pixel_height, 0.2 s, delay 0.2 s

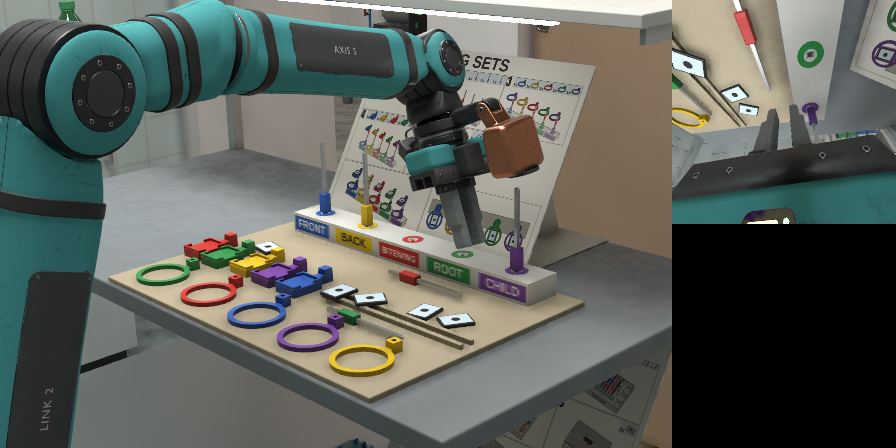R 150 461 1355, 21 92 -32, 73 6 68, 17. Camera 545, -1 31 95, 100 4 0

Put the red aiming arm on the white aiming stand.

R452249067533503528500
